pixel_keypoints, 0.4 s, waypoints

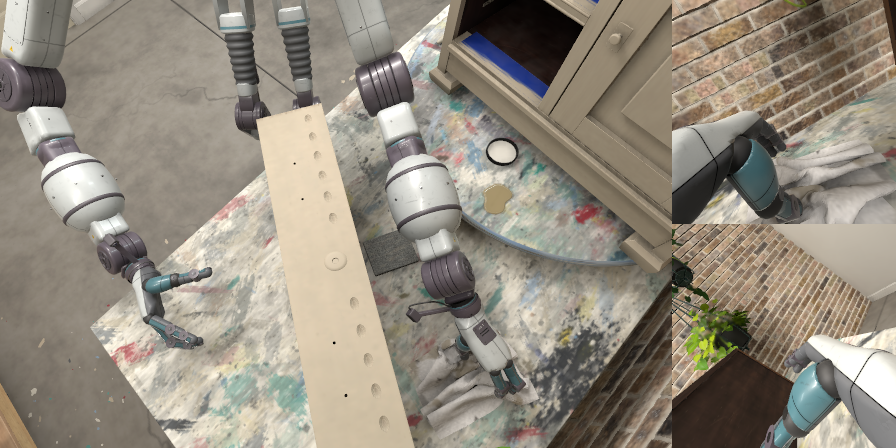R -294 174 842, 99 3 -12, -7 93 -36, 119, tips 21 -14 152, 30 130 154, 6 130 155. L 320 320 862, 22 67 71, -57 -51 65, 80, tips 21 -8 153, 30 -109 155, 6 -108 154. Camera 1003, -10 -38 -92

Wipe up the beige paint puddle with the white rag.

R310615500t500500500 L646681513625691514664746510t500500500i500500500m500500500
